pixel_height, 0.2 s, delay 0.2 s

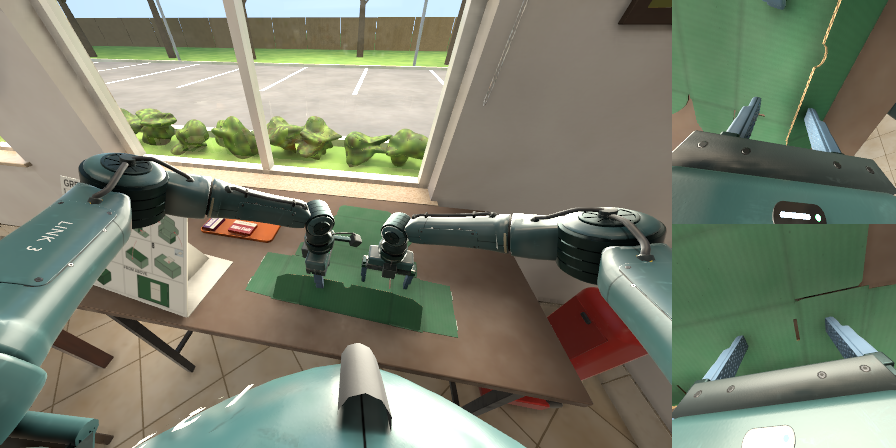R 141 555 376, 0 100 2, 98 0 -21, 109. L -35 516 375, 2 100 5, -20 5 -98, 62. Base. Head 5 42. Camera 570, 0 67 75, 100 0 0

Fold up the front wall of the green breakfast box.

R384285000499497500501 L320274067502500500497 B500500500
